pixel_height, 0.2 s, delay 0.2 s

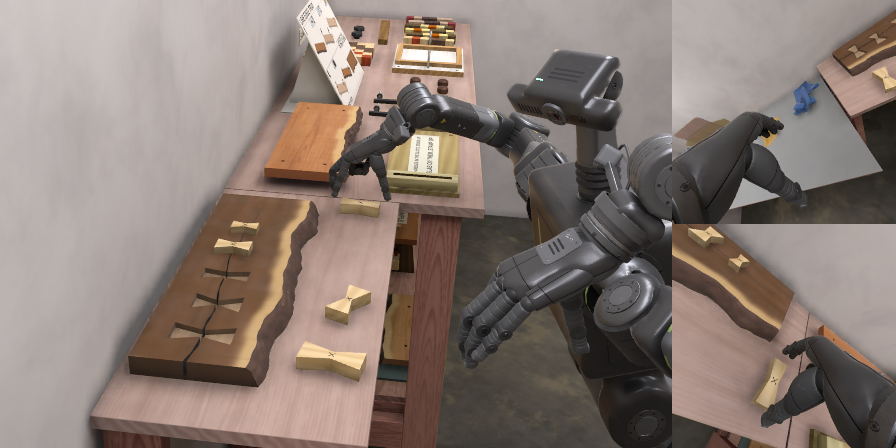R 76 731 1574, 1 100 0, -98 1 19, 96, tips 15 -9 124, 24 102 126, 7 102 125, -10 40 66, -22 39 60. L 208 488 696, 0 100 0, 100 0 5, 96, tips 15 12 123, 21 -106 124, 4 -106 125, -13 -107 122, -28 -104 102. Base. Camera 779, 1 46 89, 100 -3 0

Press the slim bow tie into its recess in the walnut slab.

R360193044500500500498t500503500i500498500m500497500r500500500l500500500 L523342291 B500500500
